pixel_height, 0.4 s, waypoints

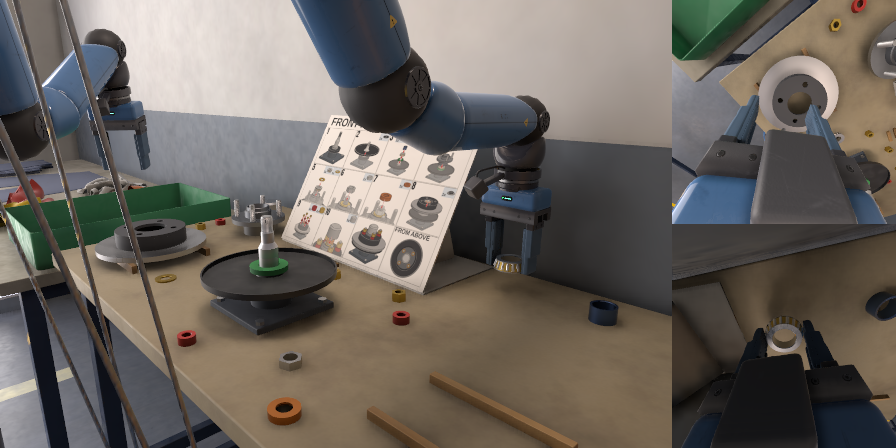R 277 288 805, 0 100 1, 65 1 -76, 53. L -438 155 1083, 1 99 15, 100 0 -7, 68. Base. Camera 341, -1 26 96, 100 2 0

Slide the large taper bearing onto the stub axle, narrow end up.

R494255063500500500490 L125162186 B500500500
